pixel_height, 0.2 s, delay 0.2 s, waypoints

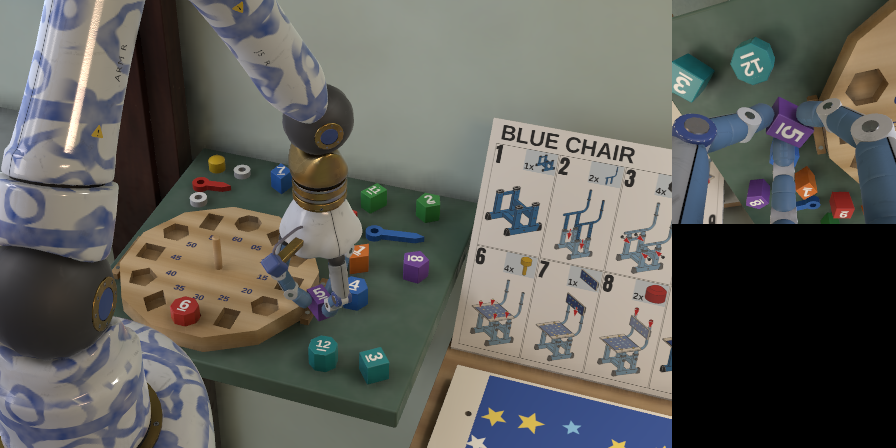R -20 873 975, 1 100 2, -46 -1 89, 21, tips 0 -17 146, 17 10 146, -16 9 146. Base. Camera 935, 0 62 79, 100 0 0

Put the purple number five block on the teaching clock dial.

R254294065502563501486t500503499i495498497m505498498 B500500500
